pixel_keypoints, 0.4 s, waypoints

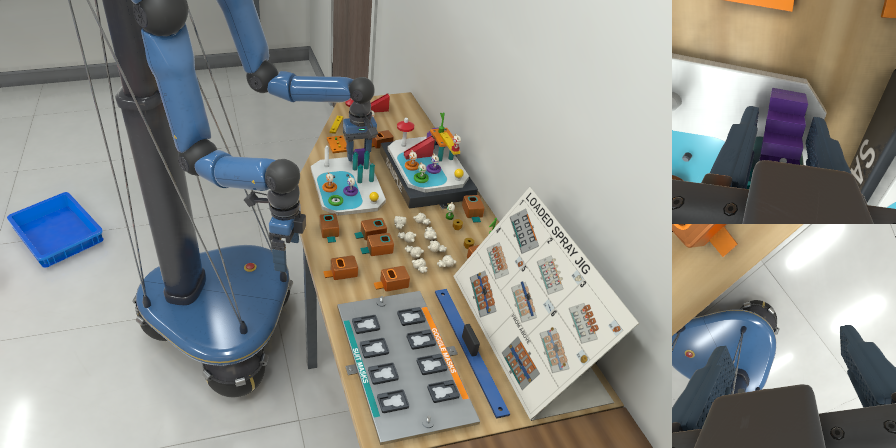R -118 67 1456, -1 77 64, -23 62 -75, 94. L 71 -215 1890, -2 77 64, 98 -11 16, 44. Base. Camera 1894, 1 -76 -64

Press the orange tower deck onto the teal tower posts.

R448482500 L523332490 B500500500
